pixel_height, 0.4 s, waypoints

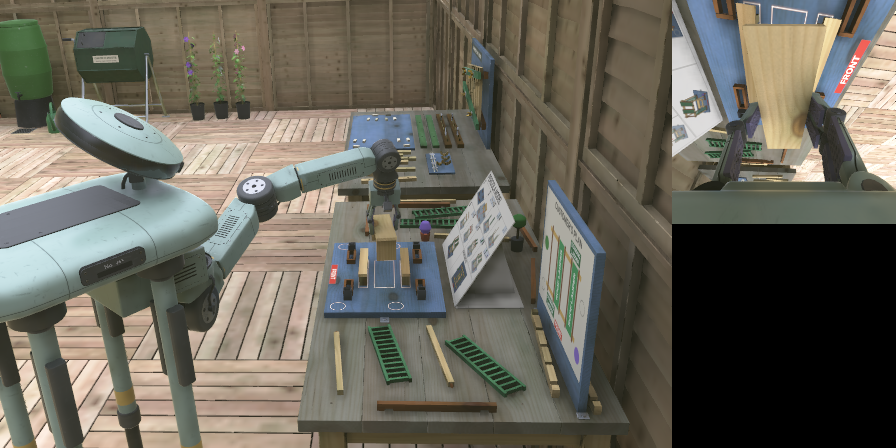R 106 782 1816, -2 95 30, -100 0 -5, 57. Base. Camera 962, -2 39 92, 100 4 0

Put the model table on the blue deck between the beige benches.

R383240127500512500490 B500500500
